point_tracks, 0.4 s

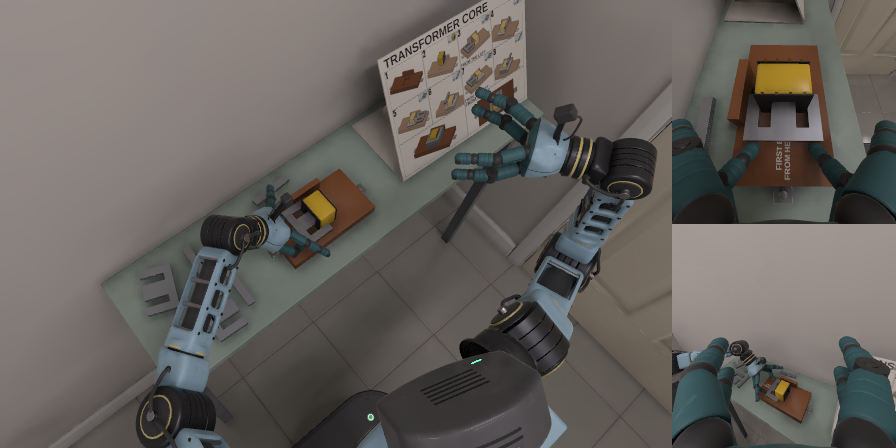R 205 -135 813, -94 -27 22, 34 -81 47, 112, tips 19 -66 131, 19 66 131, -19 66 131, -19 -66 131. L -84 4 1130, 47 -6 88, 64 71 -29, 112, tips 19 92 115, 19 -93 115, -19 -36 132, -19 36 132. Base. Camera 1075, 7 -43 -90
0: (553.9, 151.6, 0.786)
1: (461.3, 166.3, 0.782)
2: (481.1, 101.4, 0.844)
3: (0.019, -0.066, 0.131)
4: (0.019, 0.066, 0.131)
5: (-0.019, 0.066, 0.131)
6: (-0.019, -0.066, 0.131)
10: (260.2, 229.3, 1.024)
11: (314.3, 247.9, 1.111)
12: (275.2, 202.8, 1.149)
13: (0.019, 0.092, 0.115)
14: (0.019, -0.093, 0.115)
15: (-0.019, -0.036, 0.132)
16: (-0.019, 0.036, 0.132)
base: (0.000, 0.000, 0.000)

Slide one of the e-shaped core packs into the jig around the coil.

0: (553.8, 151.4, 0.787)
1: (461.3, 166.1, 0.783)
2: (481.0, 101.2, 0.844)
10: (265.3, 225.7, 1.028)
11: (318.8, 244.5, 1.115)
12: (279.7, 199.7, 1.153)
14: (0.019, -0.093, 0.114)
15: (-0.019, -0.036, 0.131)
16: (-0.019, 0.036, 0.131)
